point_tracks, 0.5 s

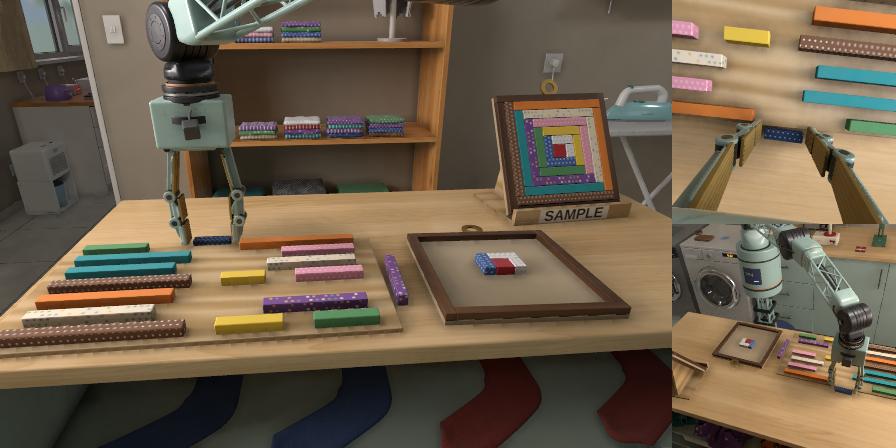R -234 11 817, 1 92 40, -100 3 -5, 80. Base. Camera 371, 0 -92 -40
0: (200.9, 166.7, 0.769)
1: (236.4, 228.0, 0.820)
2: (182.3, 229.9, 0.814)
base: (0.000, 0.000, 0.000)

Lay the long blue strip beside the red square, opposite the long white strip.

0: (201.7, 167.9, 0.770)
1: (231.8, 229.5, 0.820)
2: (187.3, 230.7, 0.816)
